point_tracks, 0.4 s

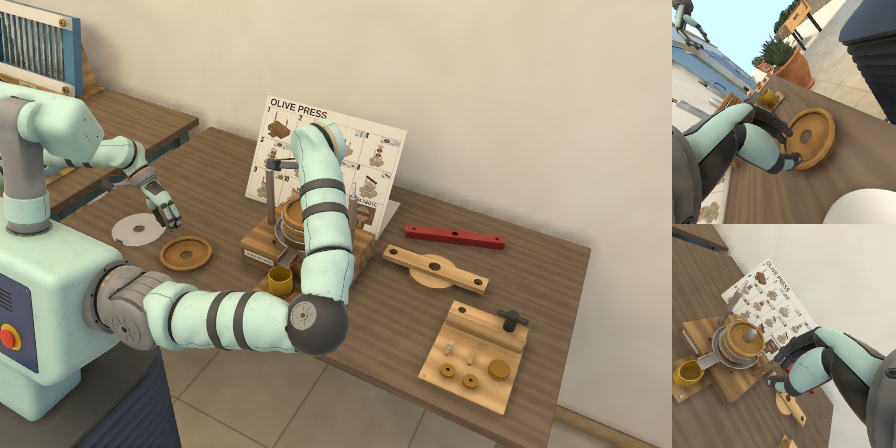R -29 -63 1058, -4 73 68, 20 -66 72, 19, tips 12 24 104, 20 56 105, 5 55 105. L -426 2 1362, 12 85 52, -83 -21 52, 24, tips 13 -22 104, 20 -58 105, 5 -58 105. Base. Camera 1720, 5 -78 -62
0: (321.5, 139.9, 0.976)
1: (318.0, 197.2, 1.043)
2: (322.3, 184.9, 1.072)
3: (0.012, 0.024, 0.104)
4: (0.020, 0.056, 0.105)
5: (0.005, 0.055, 0.105)
10: (152.8, 181.8, 1.299)
11: (161.0, 222.0, 1.373)
12: (172.4, 225.6, 1.350)
13: (0.013, -0.022, 0.104)
14: (0.020, -0.058, 0.105)
15: (0.005, -0.058, 0.105)
base: (0.000, 0.000, 0.000)

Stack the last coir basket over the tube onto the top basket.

0: (335.1, 146.2, 0.931)
1: (329.5, 208.2, 0.991)
2: (334.3, 196.2, 1.021)
3: (0.012, 0.023, 0.104)
10: (153.6, 188.1, 1.310)
11: (161.8, 227.7, 1.385)
12: (173.1, 232.0, 1.358)
13: (0.013, -0.019, 0.104)
14: (0.020, -0.059, 0.105)
15: (0.005, -0.059, 0.105)
